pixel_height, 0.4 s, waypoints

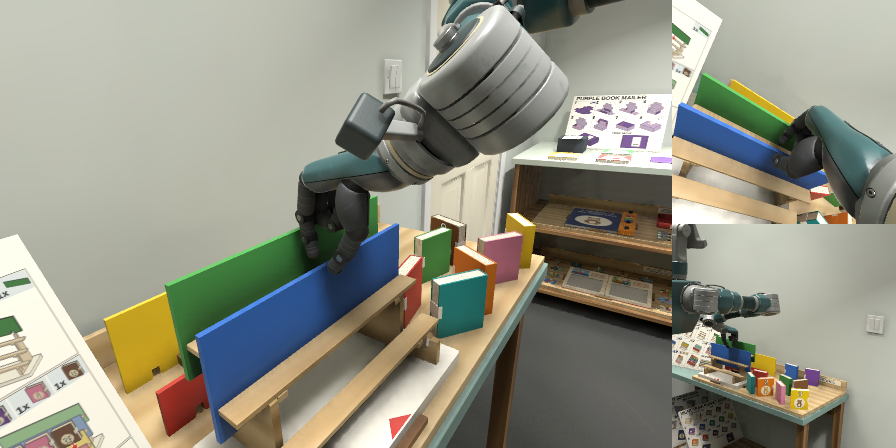R -20 162 363, -21 96 17, -69 -27 67, 8, tips 16 30 124, 16 62 125, 7 43 69, -10 40 61, -22 40 55. Base. Camera 373, -2 34 94, 100 5 0

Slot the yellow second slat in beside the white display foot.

R286203258501500500499t500501500i500501500m500500504r500500504l500500503 B500500500
